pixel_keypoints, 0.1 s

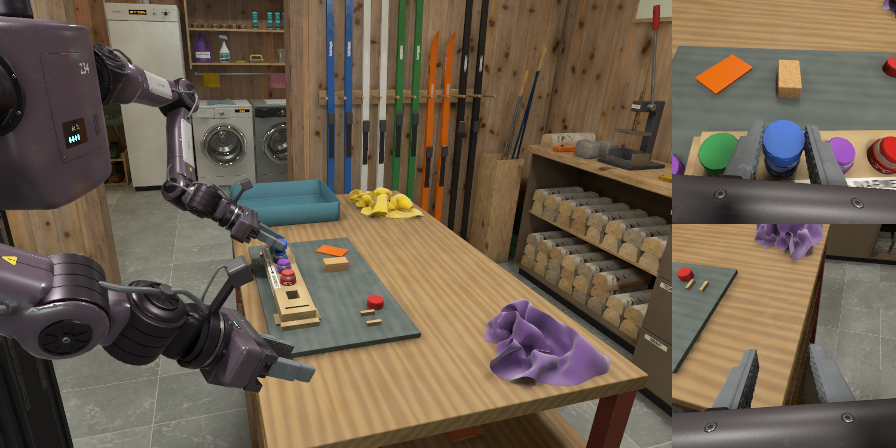R -56 178 596, 67 38 64, 56 31 -77, 45. L -143 44 1151, 82 47 33, 17 35 -92, 35. Base. Camera 1414, 1 -93 -36

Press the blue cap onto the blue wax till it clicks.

R380672500 L401492499443530503442520496 B500500500
